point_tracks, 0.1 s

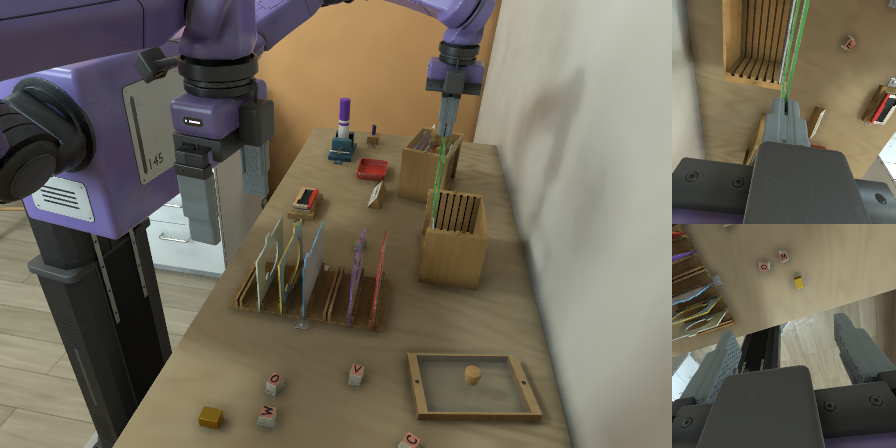R -109 -20 498, -3 84 53, -33 50 -80, 94. L 207 -182 897, -4 84 53, -98 -14 14, 2. Base. Camera 593, 4 -84 -53
0: (220.2, 90.5, 0.434)
1: (256.3, 181.0, 0.544)
2: (201.1, 232.0, 0.452)
10: (455.6, 61.8, 0.833)
11: (438.5, 126.3, 0.898)
12: (450.2, 127.5, 0.895)
base: (0.000, 0.000, 0.000)

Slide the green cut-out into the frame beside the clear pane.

0: (220.2, 90.6, 0.434)
1: (256.2, 181.1, 0.544)
2: (201.0, 232.1, 0.452)
10: (462.8, 67.6, 0.849)
11: (446.3, 130.5, 0.915)
12: (456.9, 131.6, 0.912)
